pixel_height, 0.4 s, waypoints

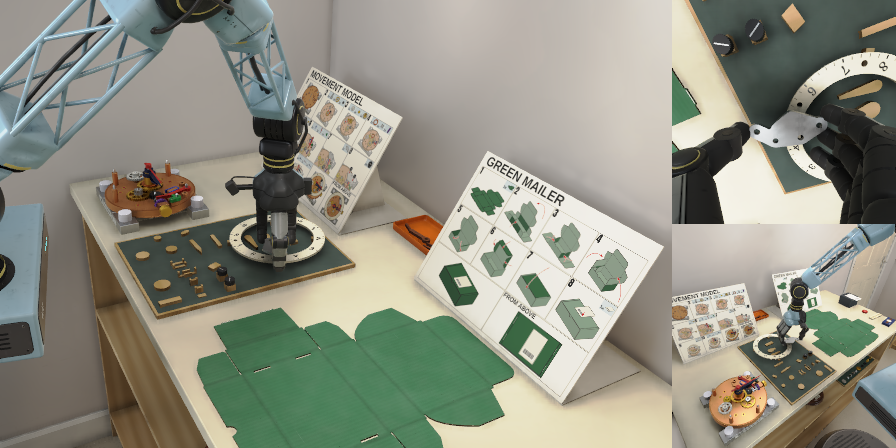R -85 742 1273, 0 100 0, -12 0 99, 81, tips 0 -53 176, 30 52 178, 0 52 178, -30 47 178. Base. Camera 804, 2 47 88, 100 -5 0

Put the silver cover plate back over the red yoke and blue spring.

R276236081500500500485t500507500i500494500m500495500r500500500 B500500500
